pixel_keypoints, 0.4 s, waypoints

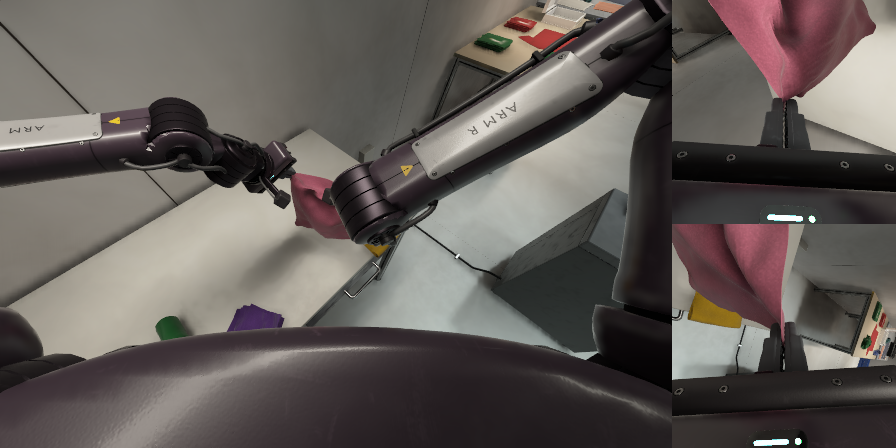R 94 -63 538, 14 -26 96, 15 -95 -28, 2. L -117 -128 573, 27 -13 95, -76 58 29, 2. Base. Head 0 58. Camera 1640, 0 -53 -85

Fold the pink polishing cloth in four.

R528463503532467503536449502 L426384559452408546460397542 B500500500 E500500
